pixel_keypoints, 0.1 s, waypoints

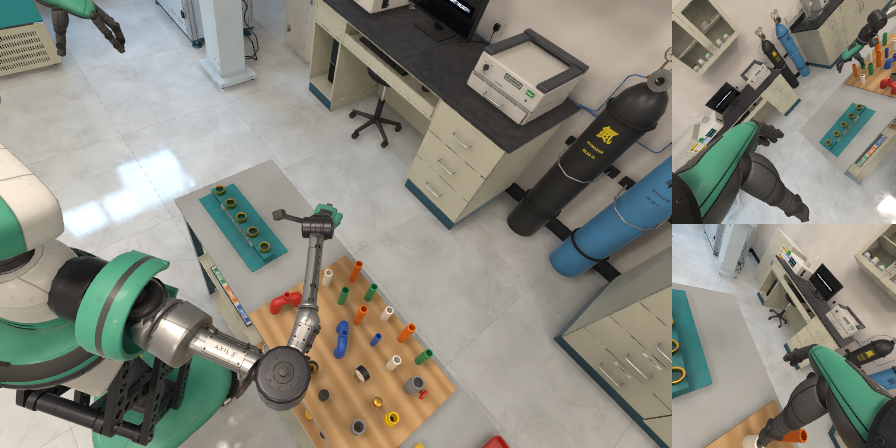R -49 18 1068, -11 50 86, 27 -81 51, 96, tips 15 -12 123, 23 106 124, 6 106 125, -10 40 66, -21 39 60. L -550 -394 836, -15 56 82, -91 24 -33, 96, tips 15 12 123, 21 -106 124, 4 -106 125, -13 -107 122, -28 -104 102. Base. Camera 1111, 15 -56 -82

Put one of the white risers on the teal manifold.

R485480506474540500487493505t500500500i499500500m500500500r499500501l500500500 L232154499227242500285234499 B500500500
